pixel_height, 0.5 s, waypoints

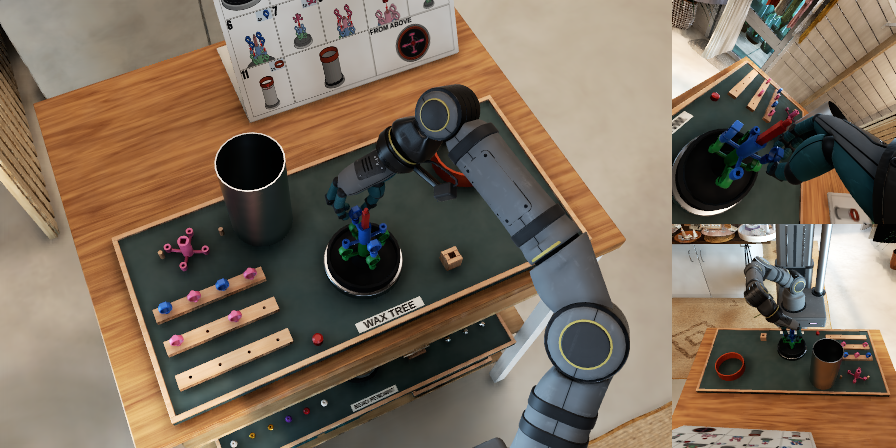R 24 843 479, -4 100 -1, -98 -4 -17, 16, tips 13 26 105, 21 56 106, 5 52 105. Base. Camera 968, 0 88 47, 100 1 0

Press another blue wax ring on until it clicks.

R354207125500500500506t500496500i499501500m500504501 B500500500
